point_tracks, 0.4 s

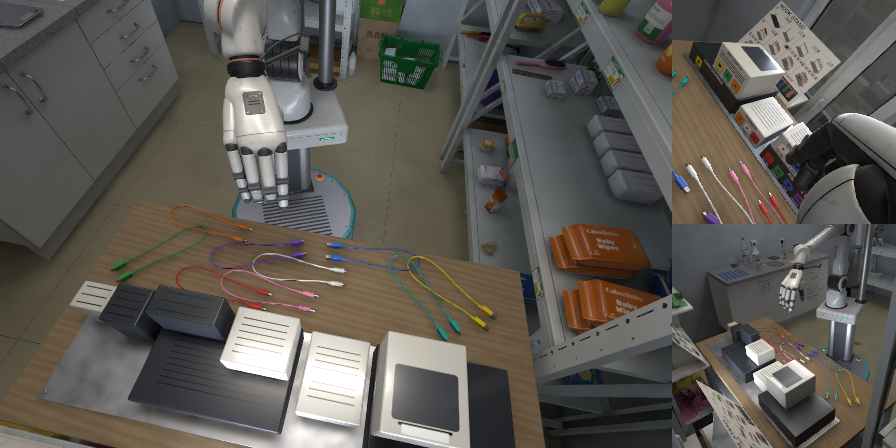R -129 -106 701, -6 57 82, 24 81 -54, 126, tips 21 -15 175, 27 148 177, 6 116 173, -18 125 174, -39 137 151. Base. Camera 810, 5 -57 -82
0: (267.5, 127.2, 0.602)
1: (269.4, 149.0, 0.740)
2: (278.9, 199.3, 0.661)
3: (0.021, -0.015, 0.175)
4: (0.027, 0.148, 0.177)
5: (0.006, 0.116, 0.173)
6: (-0.018, 0.125, 0.174)
7: (-0.039, 0.137, 0.151)
base: (0.000, 0.000, 0.000)

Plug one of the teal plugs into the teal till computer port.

0: (267.7, 127.5, 0.602)
1: (270.4, 153.7, 0.733)
2: (278.0, 194.1, 0.669)
4: (0.022, 0.148, 0.176)
5: (0.009, 0.062, 0.111)
6: (-0.015, 0.057, 0.095)
7: (-0.031, 0.055, 0.089)
